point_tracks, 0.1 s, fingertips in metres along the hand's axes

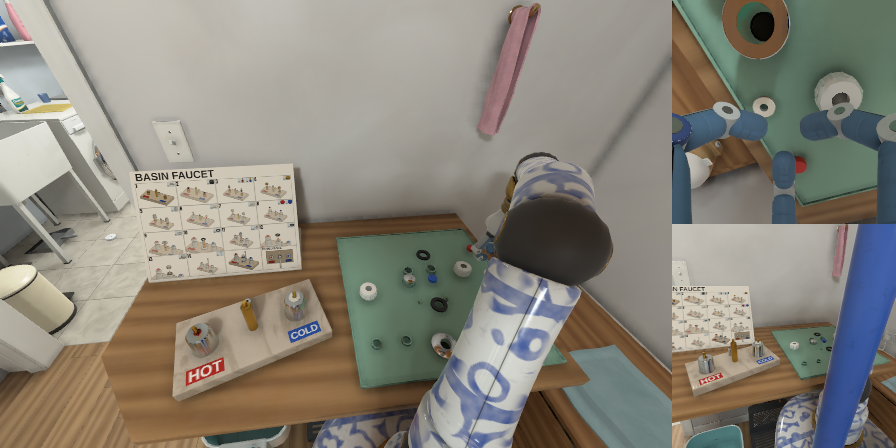R 407 89 672, 0 78 62, -69 -45 57, 27, tips 0 -22 133, 19 11 133, -19 11 133. Base. Camera 571, 0 -78 -63
0: (508.5, 220.9, 0.598)
1: (498.7, 261.6, 0.659)
2: (480.3, 252.2, 0.686)
3 thumb: (0.000, -0.022, 0.133)
4 index: (0.019, 0.011, 0.133)
5 middle: (-0.019, 0.011, 0.133)
base: (0.000, 0.000, 0.000)

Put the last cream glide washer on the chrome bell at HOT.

0: (514.1, 224.7, 0.613)
1: (504.2, 263.6, 0.675)
2: (485.7, 254.6, 0.701)
